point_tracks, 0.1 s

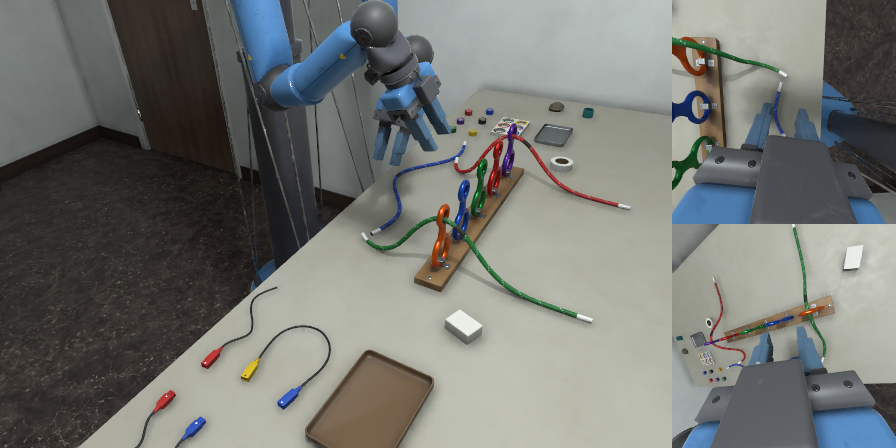R 177 -157 910, 52 69 49, -60 71 -37, 36. L 113 -147 1125, -23 94 26, -73 -35 59, 36. Base. Camera 1442, -6 -82 -56
0: (403.3, 79.2, 0.851)
1: (442.3, 125.1, 0.921)
2: (425.8, 145.5, 0.900)
10: (400.6, 102.1, 1.093)
11: (376.4, 153.1, 1.141)
12: (396.4, 159.9, 1.108)
base: (0.000, 0.000, 0.000)

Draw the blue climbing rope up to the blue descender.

0: (403.0, 79.6, 0.851)
1: (442.1, 125.4, 0.920)
2: (425.5, 145.9, 0.899)
10: (400.4, 102.3, 1.093)
11: (376.3, 153.3, 1.141)
12: (396.2, 160.1, 1.108)
base: (-0.001, -0.014, 0.056)
